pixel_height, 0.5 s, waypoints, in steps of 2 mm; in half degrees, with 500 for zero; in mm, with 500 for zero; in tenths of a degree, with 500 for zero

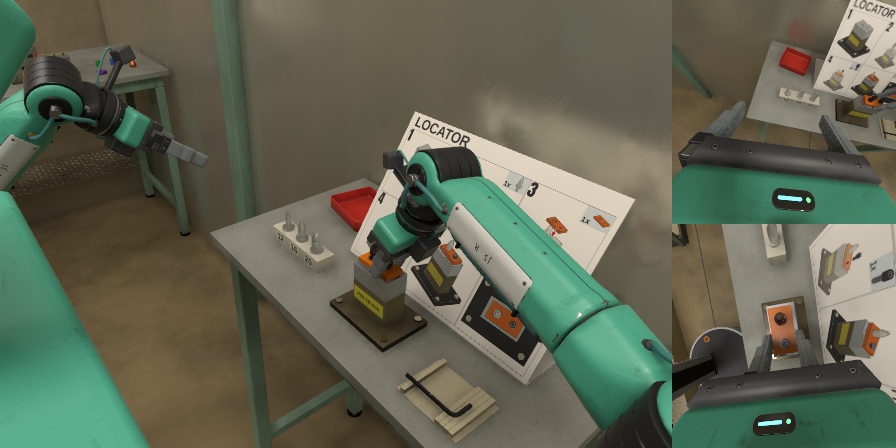R 82 472 635, -25 91 34, 80 0 60, 34. L -256 341 780, 60 62 50, 65 -2 -76, 110. Base. Camera 1442, 0 53 85, 100 0 0

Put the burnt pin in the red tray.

R387252496500500500466 L181147551500500500500 B500500500
